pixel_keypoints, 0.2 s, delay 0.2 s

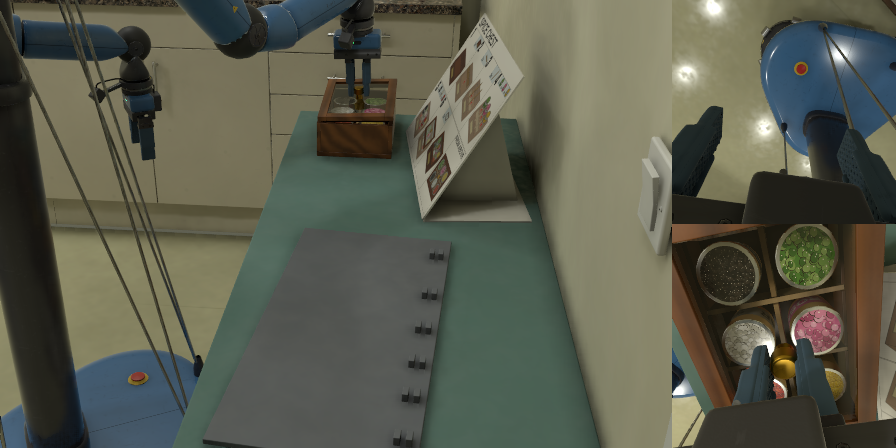R 48 -283 1811, 4 87 48, 100 1 -10, 21. L -420 -171 1875, -1 89 46, 40 42 -81, 94. Base. Camera 1542, 1 -89 -46

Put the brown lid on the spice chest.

R520218501516302500526303501 L302303500 B500500500
